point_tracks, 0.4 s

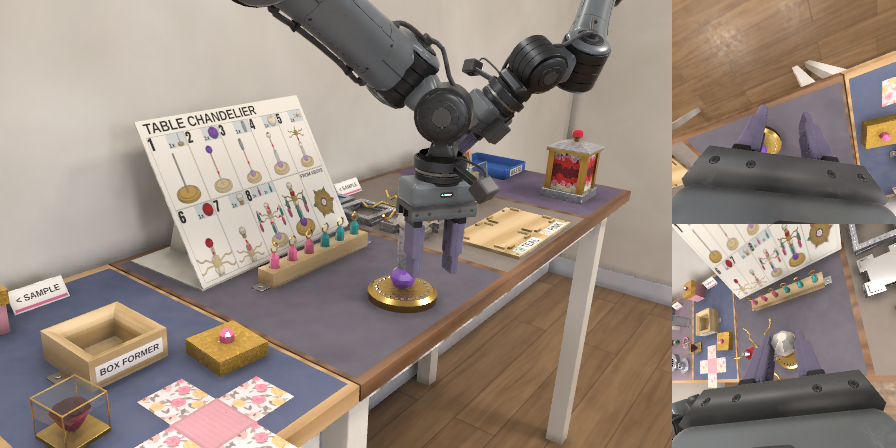R 172 -112 1072, -66 64 39, 56 8 82, 31. L 131 55 884, -3 94 34, -95 8 -30, 45. Base. Camera 483, 3 -94 -34
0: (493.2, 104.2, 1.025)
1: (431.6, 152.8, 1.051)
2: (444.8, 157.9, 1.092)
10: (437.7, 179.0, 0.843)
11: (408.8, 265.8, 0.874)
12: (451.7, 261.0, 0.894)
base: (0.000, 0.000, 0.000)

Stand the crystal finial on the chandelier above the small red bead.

0: (493.0, 101.4, 0.995)
1: (425.7, 145.3, 1.020)
2: (432.0, 145.6, 1.059)
10: (437.6, 179.0, 0.843)
11: (408.8, 265.8, 0.874)
12: (451.6, 261.0, 0.894)
